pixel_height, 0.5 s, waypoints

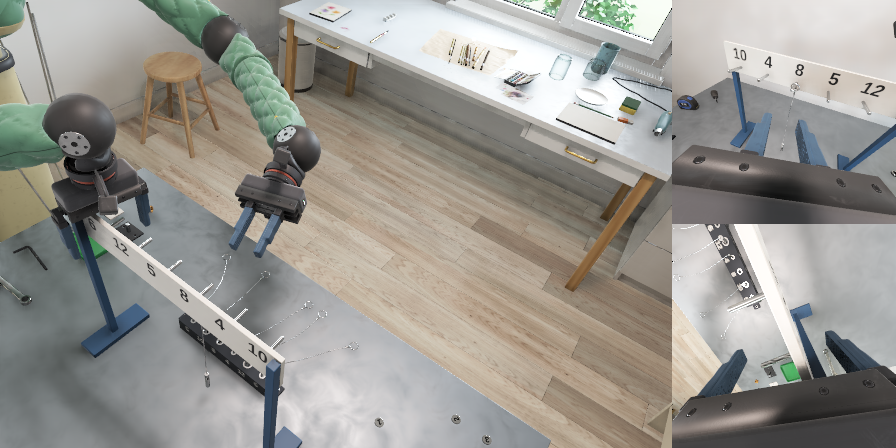R -301 617 572, 0 100 0, -70 0 -71, 110. L -74 601 556, -32 32 -89, -93 9 36, 34. Camera 907, 8 69 72, 99 -12 0

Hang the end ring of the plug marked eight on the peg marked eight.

R109232290500500500500 L249241308500500500500
